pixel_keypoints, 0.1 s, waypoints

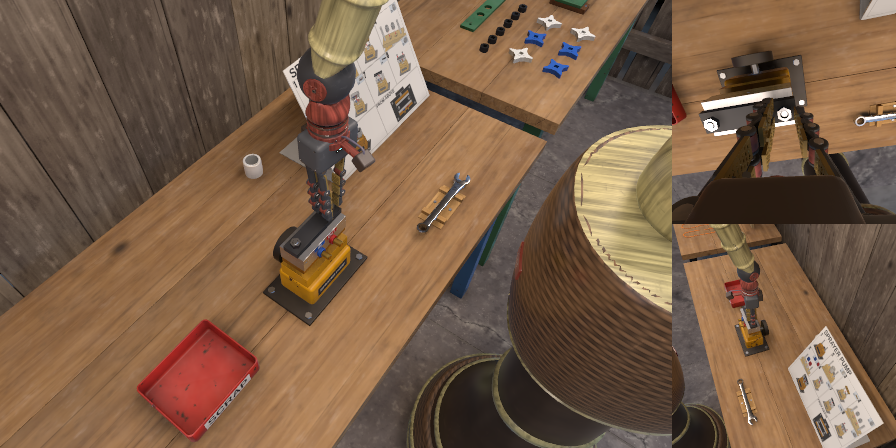R -12 -41 916, 1 60 80, 70 -57 43, 25. Camera 902, 0 -60 -80

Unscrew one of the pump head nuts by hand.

R492395500481465511505465490
